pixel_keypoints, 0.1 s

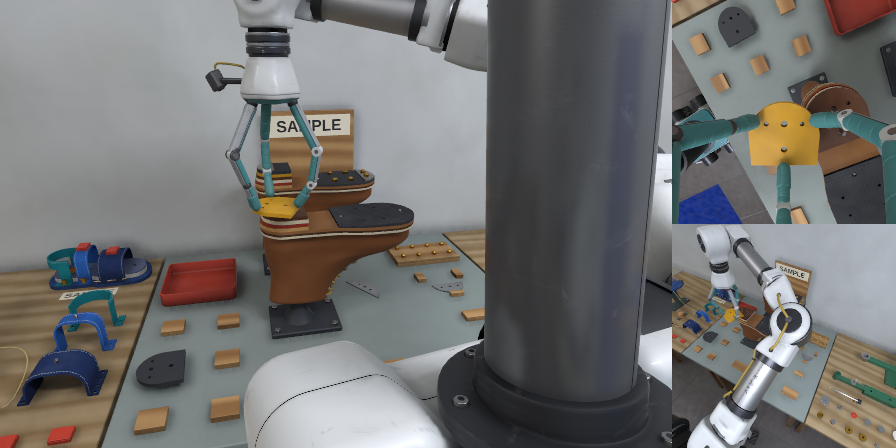R -94 -40 658, -1 93 37, 66 -27 70, 59, tips 0 -35 199, 32 18 199, -32 18 200. Base. Camera 485, 0 -93 -38

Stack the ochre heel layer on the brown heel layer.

R440331564433451564453435557t500508499i488493497m513493497 B500500500
